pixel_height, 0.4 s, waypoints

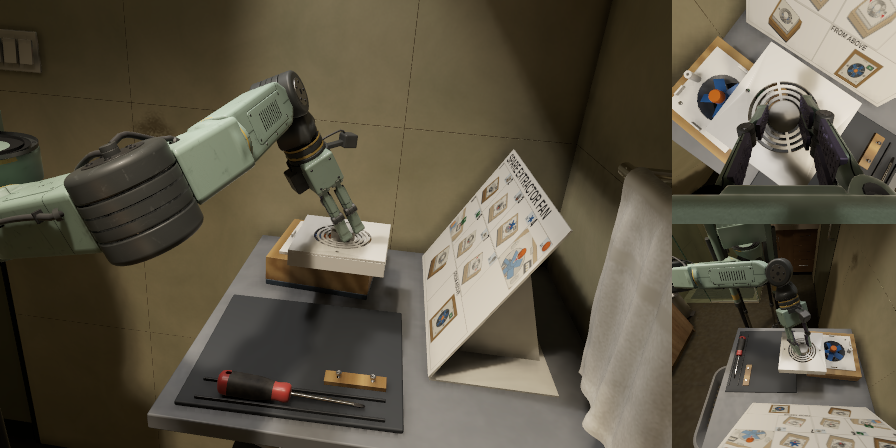R 35 356 859, 45 87 22, 45 0 -89, 39. Base. Camera 522, 3 39 92, 100 -7 0

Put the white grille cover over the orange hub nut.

R331200162500504500490 B500500500
